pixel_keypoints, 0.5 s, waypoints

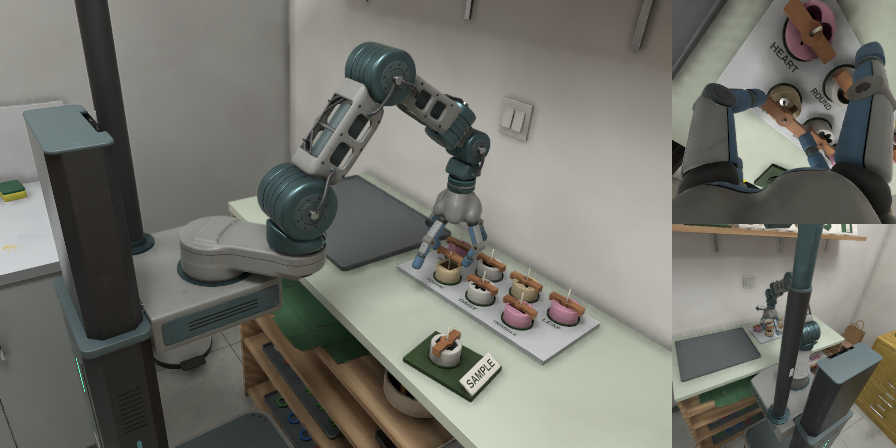R 267 64 1240, -3 89 46, 61 39 -70, 71, tips 0 -45 157, 112 0 148, 0 45 158, -111 0 148. Base. Camera 713, 3 -88 -47

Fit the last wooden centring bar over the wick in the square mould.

R618484509597540511628566507t500498500i500500500m500502500r500500500 B500500500
